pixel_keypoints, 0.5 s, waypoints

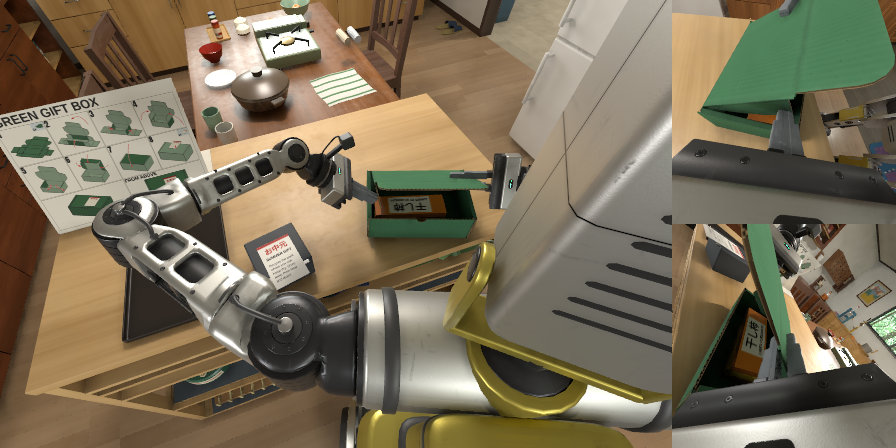R 264 -98 694, -93 -8 37, -5 -94 -34, 9. L 78 -60 706, 80 34 49, 1 81 -58, 0. Base. Camera 662, -5 -58 -81

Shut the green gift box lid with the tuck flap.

R678436502617439498617426503 L470411463518453463517439470 B500500500
